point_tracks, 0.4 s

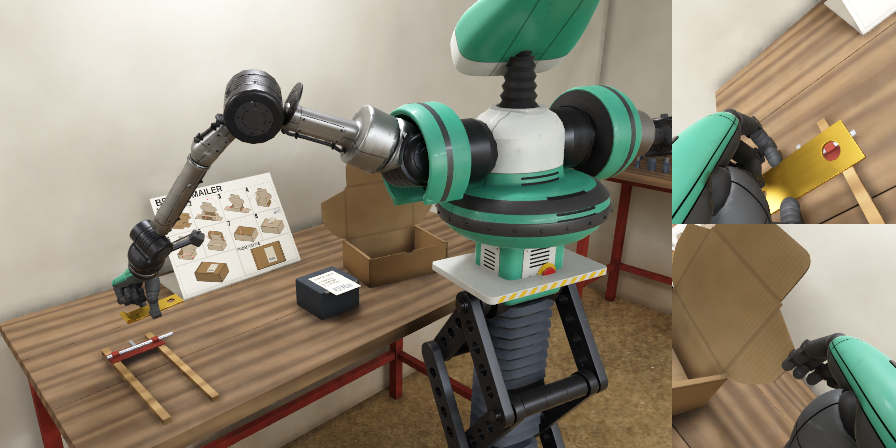R 374 -94 1729, -36 79 49, -82 -52 23, 86, tips 15 -4 124, 21 98 125, 4 97 125, -13 98 122, -28 99 105. L -392 187 1232, 2 94 33, 67 23 -71, 18, tips 17 -23 107, 17 -68 108, 6 -45 63, -10 -43 56, -22 -42 51. Base. Camera 1559, -3 -94 -34
0: (483.1, 155.9, 1.670)
1: (479.2, 200.1, 1.717)
2: (447.3, 181.6, 1.741)
3: (0.015, -0.004, 0.124)
4: (0.021, 0.098, 0.125)
5: (0.004, 0.097, 0.125)
6: (-0.013, 0.098, 0.122)
7: (-0.028, 0.099, 0.105)
10: (139.0, 259.7, 1.192)
11: (150.7, 316.2, 1.218)
12: (142.6, 310.0, 1.245)
13: (0.017, -0.023, 0.107)
14: (0.017, -0.068, 0.108)
15: (0.006, -0.045, 0.063)
16: (-0.010, -0.043, 0.056)
17: (-0.022, -0.042, 0.051)
base: (0.000, 0.000, 0.000)

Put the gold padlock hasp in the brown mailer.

0: (483.0, 155.9, 1.670)
1: (479.2, 200.1, 1.717)
2: (447.3, 181.6, 1.741)
3: (0.015, -0.003, 0.124)
5: (0.005, 0.097, 0.125)
6: (-0.013, 0.099, 0.122)
7: (-0.028, 0.098, 0.106)
10: (181.3, 244.0, 1.254)
11: (189.7, 296.9, 1.285)
12: (185.1, 293.4, 1.302)
13: (0.017, -0.032, 0.104)
14: (0.019, -0.059, 0.104)
15: (0.006, -0.044, 0.063)
16: (-0.010, -0.042, 0.056)
17: (-0.021, -0.042, 0.051)
